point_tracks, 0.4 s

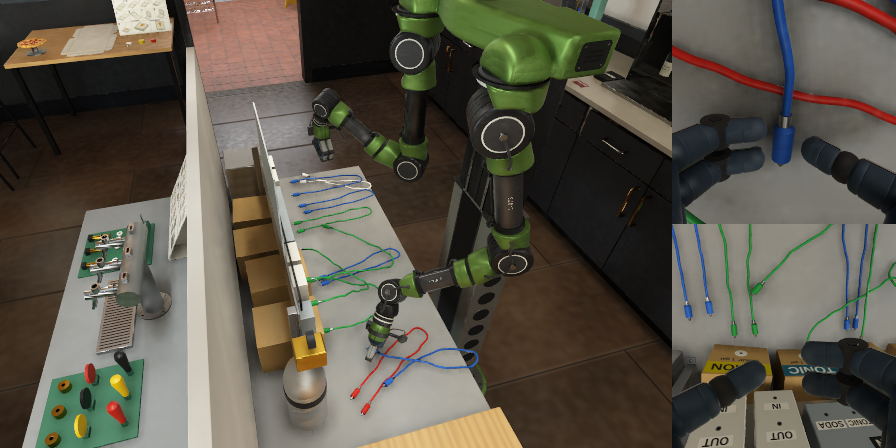R -49 -240 1600, 6 85 52, 43 45 -78, 23, tips 0 -21 130, 12 20 130, -12 19 130. L 124 401 1375, -6 72 69, -44 60 -67, 23, tips 0 20 130, 12 -20 131, -12 -20 131. Base. Camera 1229, -2 -75 -66
0: (319.2, 126.8, 1.537)
1: (319.5, 156.3, 1.617)
2: (324.3, 160.1, 1.583)
3: (0.000, -0.021, 0.130)
4: (0.012, 0.020, 0.130)
5: (-0.012, 0.019, 0.130)
10: (378.7, 328.3, 1.292)
11: (371.3, 354.6, 1.360)
12: (376.5, 343.9, 1.389)
13: (0.000, 0.020, 0.130)
14: (0.012, -0.020, 0.131)
15: (-0.012, -0.020, 0.131)
base: (0.000, 0.000, 0.000)

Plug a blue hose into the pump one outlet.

0: (319.2, 126.8, 1.537)
1: (319.5, 156.3, 1.617)
2: (324.2, 160.1, 1.583)
10: (378.3, 331.8, 1.303)
11: (370.9, 357.7, 1.372)
12: (376.1, 347.0, 1.400)
14: (0.012, -0.019, 0.131)
15: (-0.012, -0.019, 0.131)
